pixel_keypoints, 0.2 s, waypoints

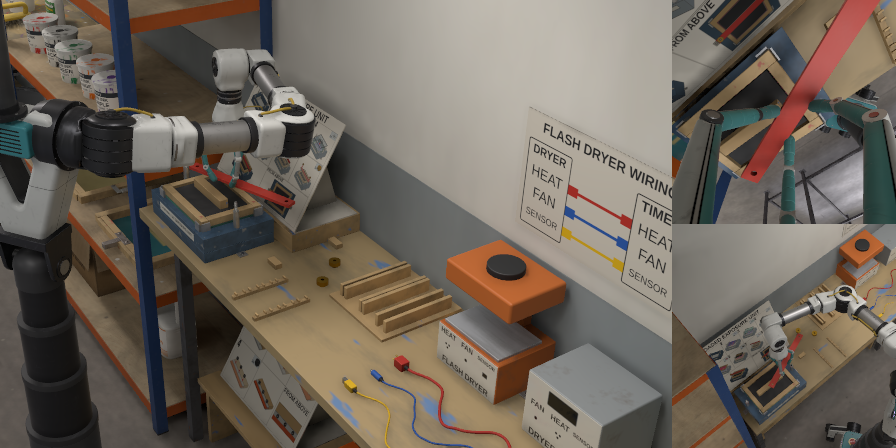R -267 -119 2474, -5 88 46, -56 36 -74, 44, tips 0 -11 199, 28 24 200, -27 24 200. Base. Camera 1331, 1 -86 -50

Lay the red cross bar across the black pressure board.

R379349523387411518371416526t500516494i499492499m500491499 B500500500
